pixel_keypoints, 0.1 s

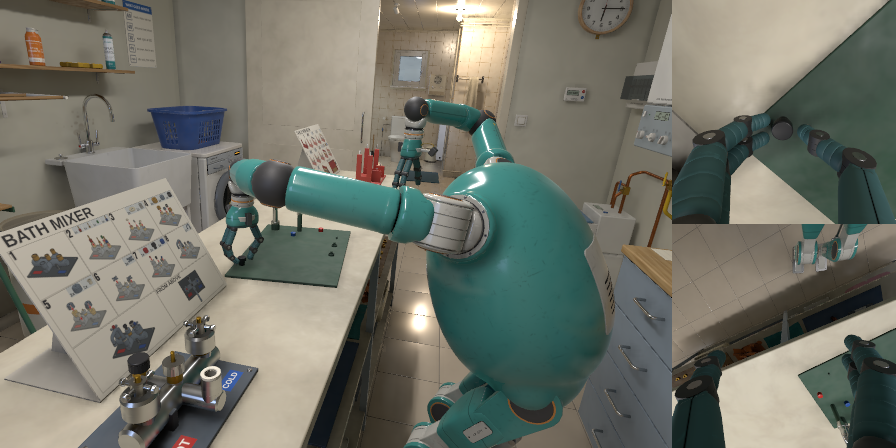R 231 -125 1318, -4 94 34, -58 25 -78, 126, tips 0 -75 146, 12 74 147, -12 74 147. L -258 88 1142, -7 95 31, 79 -14 60, 30, tips 0 24 145, 12 -23 146, -12 -24 147. Base. Camera 501, 5 -94 -33

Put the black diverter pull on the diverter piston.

R575384500 L406486501413546498399550503t500495500i500505500m500505500 B500500500
